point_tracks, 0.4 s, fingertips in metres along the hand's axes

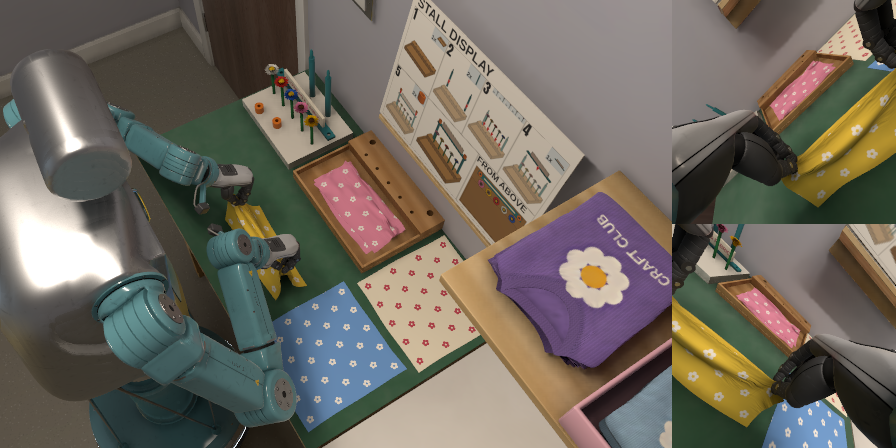R -118 89 1449, -1 51 86, 86 -44 27, 0, tips 17 41 123, 21 54 124, 4 47 125. L -220 -56 1533, -2 50 86, -86 44 -27, 0, tips 15 -38 124, 21 -47 125, 4 -45 125. Base. Camera 1399, 2 -51 -86
0: (277.4, 237.1, 1.345)
1: (277.0, 266.1, 1.446)
2: (285.0, 261.9, 1.451)
3 thumb: (0.017, 0.041, 0.123)
4 index: (0.021, 0.054, 0.124)
5 middle: (0.004, 0.047, 0.125)
10: (233.5, 168.8, 1.430)
11: (235.7, 200.5, 1.531)
12: (243.5, 196.7, 1.536)
13 thumb: (0.015, -0.038, 0.124)
14 index: (0.021, -0.047, 0.125)
15 middle: (0.004, -0.045, 0.125)
base: (0.000, 0.000, 0.000)

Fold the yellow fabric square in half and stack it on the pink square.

0: (288.2, 225.1, 1.328)
1: (286.8, 255.3, 1.429)
2: (294.8, 251.0, 1.434)
3 thumb: (0.020, 0.072, 0.107)
4 index: (0.020, 0.037, 0.115)
5 middle: (0.005, 0.036, 0.119)
10: (242.8, 157.8, 1.410)
11: (244.4, 190.6, 1.511)
12: (252.2, 186.8, 1.517)
13 thumb: (0.020, -0.070, 0.107)
14 index: (0.018, -0.025, 0.111)
15 middle: (0.005, -0.034, 0.118)
